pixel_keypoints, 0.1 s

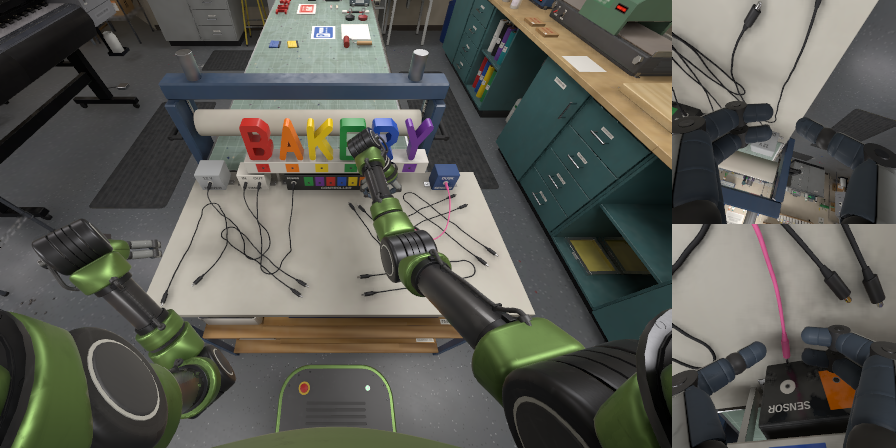R 150 -100 907, 0 52 85, -100 -8 5, 32, tips 0 -25 130, 12 24 131, -12 24 131. L -488 74 662, 12 10 99, -98 19 10, 21, tips 0 20 130, 12 -18 131, -12 -18 131. Base. Head 0 55. Camera 717, 0 -57 -82

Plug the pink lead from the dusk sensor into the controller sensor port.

R546425509546459508535459508t500505500i500494500m500495500 L266542500307543500319539501t500500500i500500500m500499500 B500500500
